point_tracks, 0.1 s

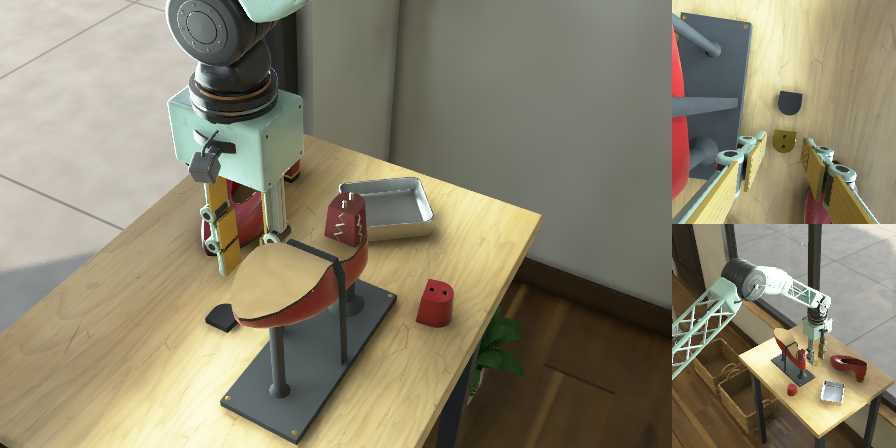R -106 49 917, -1 74 67, -87 -33 36, 52. Camera 1493, 1 -75 -67
0: (242.4, 187.4, 0.837)
1: (273.7, 272.6, 0.904)
2: (225.8, 252.2, 0.930)

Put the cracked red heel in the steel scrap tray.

0: (243.1, 153.2, 0.804)
1: (275.8, 244.3, 0.871)
2: (226.1, 224.1, 0.897)
